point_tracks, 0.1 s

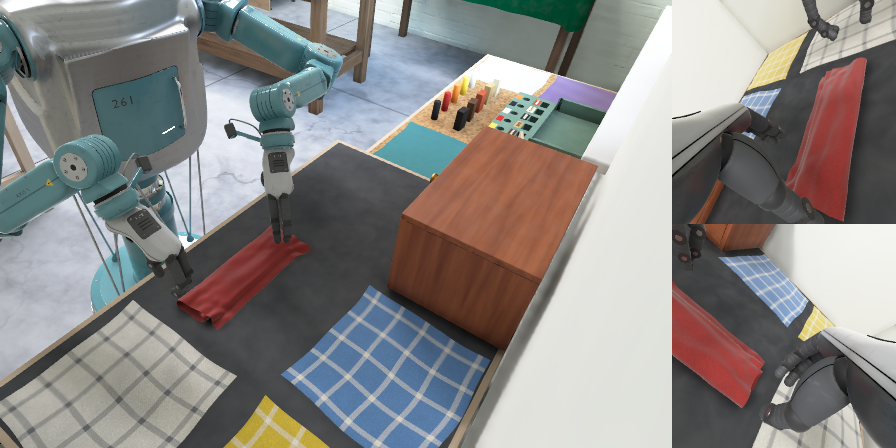R -276 89 779, -6 74 67, 82 42 -40, 35, tips 15 22 125, 21 72 125, 4 72 125. L -117 -9 924, -5 78 62, -24 -61 75, 96, tips 15 9 124, 21 -102 126, 4 -102 126. Base. Camera 687, 6 -74 -67
0: (154.0, 223.2, 0.699)
1: (157.2, 269.3, 0.790)
2: (179.7, 284.9, 0.768)
3: (0.015, 0.022, 0.125)
4: (0.021, 0.072, 0.125)
5: (0.004, 0.072, 0.125)
10: (273.6, 165.9, 0.849)
11: (271.3, 201.2, 0.967)
12: (280.2, 236.8, 0.880)
13: (0.015, 0.009, 0.124)
14: (0.021, -0.102, 0.126)
15: (0.004, -0.102, 0.126)
base: (0.000, 0.000, 0.000)

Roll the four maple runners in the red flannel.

0: (139.6, 227.2, 0.685)
1: (144.4, 273.5, 0.776)
2: (167.2, 289.7, 0.754)
3: (0.015, 0.021, 0.125)
4: (0.021, 0.073, 0.126)
10: (266.4, 170.3, 0.836)
11: (261.8, 205.2, 0.953)
12: (277.9, 241.1, 0.871)
